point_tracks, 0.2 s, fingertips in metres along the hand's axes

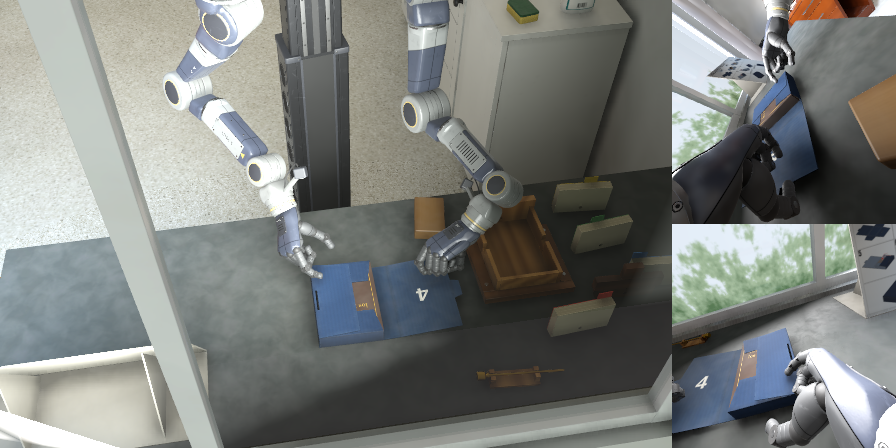R -25 78 1598, 75 56 36, -31 77 -56, 45, tips 14 6 121, 15 88 122, 6 44 75, -10 40 66, -21 39 60. L 226 111 1599, -4 85 52, 95 -13 28, 20, tips 16 -21 108, 17 -70 107, 6 -43 74, -10 -40 66, -21 -39 60. Base. Camera 1285, -3 -67 -74
0: (281.4, 228.3, 1.555)
1: (328.2, 247.0, 1.616)
2: (318.9, 270.7, 1.580)
3 thumb: (0.014, 0.006, 0.121)
4 index: (0.015, 0.088, 0.122)
5 middle: (0.006, 0.044, 0.075)
6 ring: (-0.010, 0.040, 0.066)
7 little: (-0.021, 0.039, 0.060)
10: (444.3, 227.3, 1.536)
11: (446.2, 272.2, 1.604)
12: (429.5, 275.0, 1.593)
13 thumb: (0.016, -0.021, 0.108)
14 index: (0.017, -0.070, 0.107)
15 middle: (0.006, -0.043, 0.074)
16 ring: (-0.010, -0.040, 0.066)
17 little: (-0.021, -0.039, 0.060)
base: (0.000, 0.000, 0.000)

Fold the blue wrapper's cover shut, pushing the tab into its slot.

0: (281.6, 230.6, 1.559)
1: (328.3, 248.1, 1.622)
2: (318.6, 273.1, 1.585)
4 index: (0.012, 0.094, 0.122)
10: (444.9, 219.3, 1.518)
11: (443.1, 265.7, 1.585)
12: (427.5, 267.6, 1.573)
13 thumb: (0.018, -0.023, 0.107)
14 index: (0.017, -0.070, 0.108)
